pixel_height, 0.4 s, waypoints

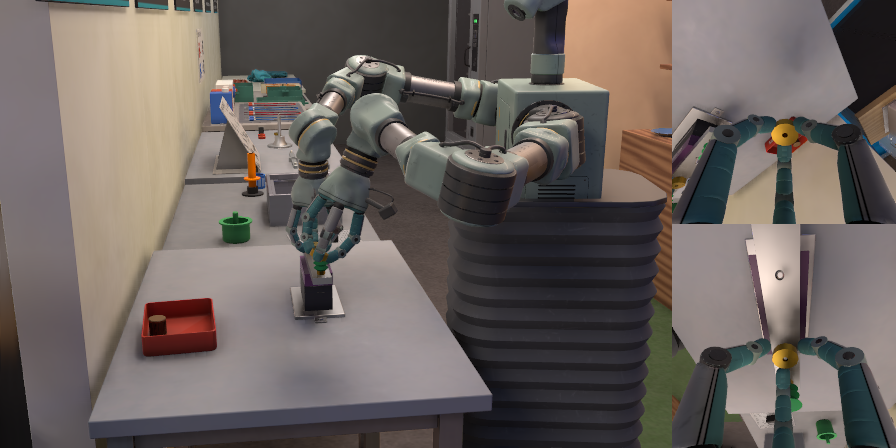R -51 460 1523, -1 99 11, -90 -6 44, 36, tips 0 -26 147, 23 13 146, -23 12 146. L -31 389 1237, -40 91 -9, -9 -14 -99, 24, tips 0 20 146, 17 -9 146, -18 -10 146. Base. Camera 579, 0 27 96, 100 1 0

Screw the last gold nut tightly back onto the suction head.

R313242117500446494492t500506500i494497500m500502501 L320250190500500500485t501486493i486513491m510507495 B500500500
